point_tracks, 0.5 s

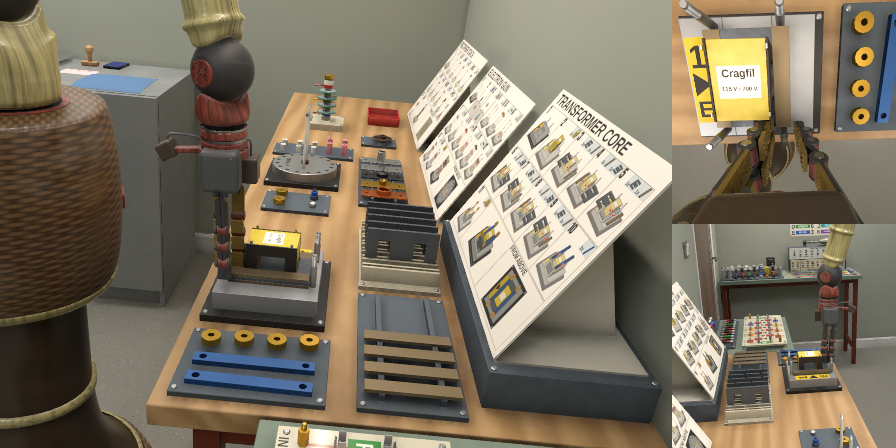R -161 53 915, -5 91 40, -3 40 -92, 26. Base. Camera 498, 9 -91 -41
0: (224.3, 182.7, 0.866)
1: (228.8, 252.3, 0.936)
2: (222.9, 266.6, 0.893)
base: (0.000, 0.000, 0.000)

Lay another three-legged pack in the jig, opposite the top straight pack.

0: (261.4, 140.5, 0.829)
1: (261.1, 200.8, 0.930)
2: (240.7, 230.1, 0.858)
